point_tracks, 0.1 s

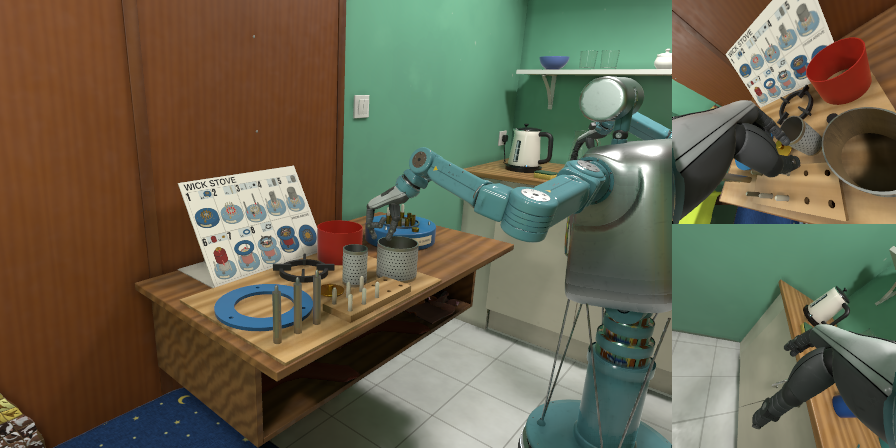R 983 -252 1904, -2 96 29, -18 -29 94, 96, tips 15 -12 123, 21 106 124, 4 106 125. L 119 28 1253, -2 96 29, 97 9 -22, 11, tips 15 -28 125, 15 -65 126, 7 -44 74. Base. Camera 538, 2 -96 -29
0: (587.4, 128.9, 1.870)
1: (592.3, 162.0, 1.850)
2: (572.7, 157.2, 1.959)
3: (0.015, -0.012, 0.123)
4: (0.021, 0.106, 0.124)
5: (0.004, 0.106, 0.125)
10: (382.8, 188.9, 1.218)
11: (386.4, 234.3, 1.250)
12: (374.6, 233.2, 1.256)
13: (0.015, -0.028, 0.125)
14: (0.015, -0.065, 0.126)
15: (0.007, -0.044, 0.074)
base: (0.000, 0.000, 0.000)

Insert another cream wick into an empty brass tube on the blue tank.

0: (587.4, 129.0, 1.870)
1: (592.3, 162.1, 1.850)
2: (572.8, 157.3, 1.959)
10: (381.3, 199.2, 1.171)
11: (385.1, 246.0, 1.203)
12: (372.8, 244.9, 1.209)
15: (0.007, -0.043, 0.074)
